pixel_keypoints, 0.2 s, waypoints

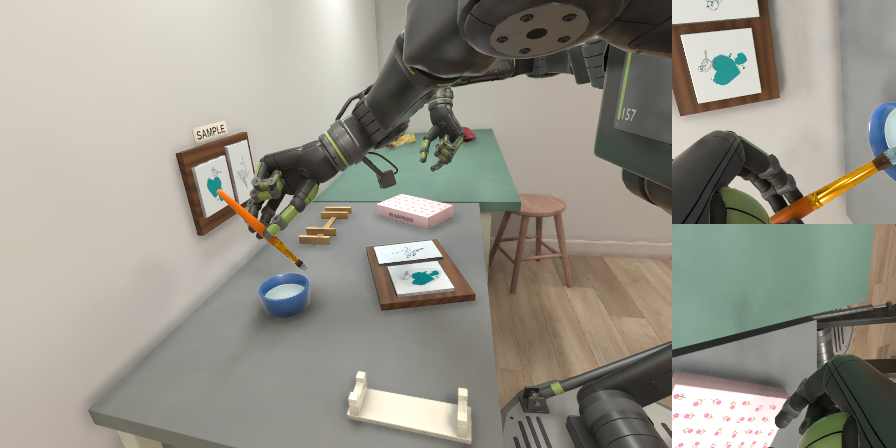R 229 -151 898, -53 81 -27, 79 58 21, 8, tips 15 30 125, 16 63 125, 7 44 75, -10 40 66, -22 39 59. L -101 6 518, -46 82 -35, 76 16 -63, 8, tips 15 -35 125, 24 -57 125, 7 -58 125, -10 -43 56, -22 -42 51. Base. Camera 341, -11 -92 -38

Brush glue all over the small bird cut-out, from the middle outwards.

R613353500t500500500i500500500m500500500r500500500l500500500 L448413489410512494401508485t502483494i498509496m499508496r500500500l500500500 B500500500
